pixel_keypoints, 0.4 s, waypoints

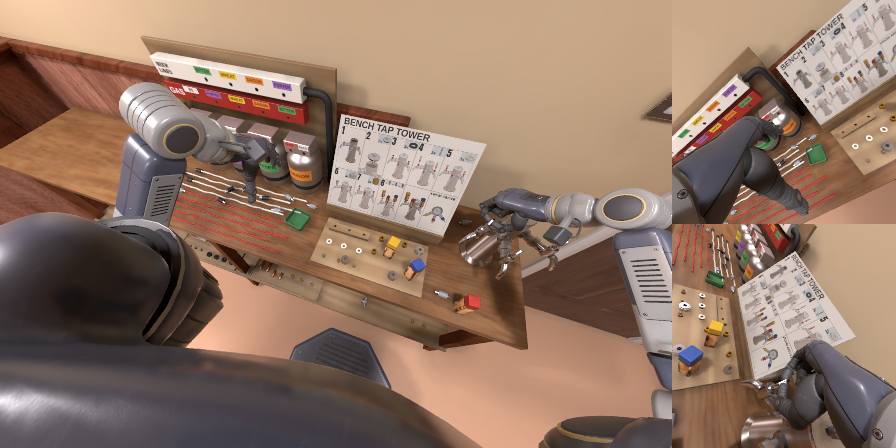R 394 -4 578, -4 47 88, -50 -77 39, 0, tips 17 36 106, 19 54 108, 6 45 63, -10 43 56, -22 42 50. L -161 -102 510, 0 54 84, -33 80 -50, 96, tips 15 12 123, 21 -106 124, 4 -106 125, -13 -107 122, -28 -104 102. Base. Camera 1507, 0 -53 -85

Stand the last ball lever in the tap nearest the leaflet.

R685458508653504504646492509t501506497i501493496m500500501r500499500l500500500 L411363500 B500500500
